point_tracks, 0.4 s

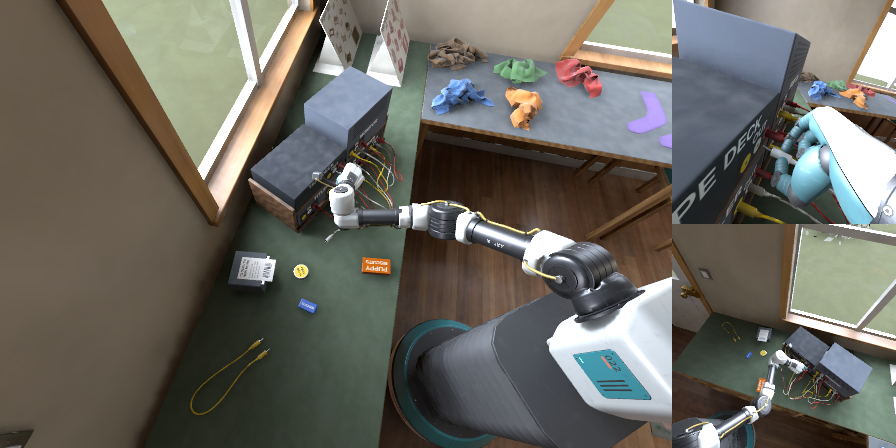R 25 -176 1132, -20 -4 98, 56 -82 8, 1, tips 18 34 107, 18 56 109, 7 45 63, -10 43 56, -22 42 51. Base. Camera 1054, 3 -48 -88
0: (350.2, 171.0, 1.014)
1: (340.3, 177.3, 1.131)
2: (343.6, 172.6, 1.132)
3: (0.018, 0.034, 0.107)
4: (0.018, 0.056, 0.109)
5: (0.007, 0.045, 0.063)
6: (-0.010, 0.043, 0.056)
7: (-0.022, 0.042, 0.051)
base: (0.000, 0.000, 0.000)

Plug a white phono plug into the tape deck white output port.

0: (348.5, 169.6, 1.022)
1: (338.7, 176.3, 1.139)
2: (341.7, 171.9, 1.141)
3: (0.019, 0.039, 0.104)
4: (0.020, 0.051, 0.106)
5: (0.007, 0.044, 0.063)
7: (-0.021, 0.042, 0.051)
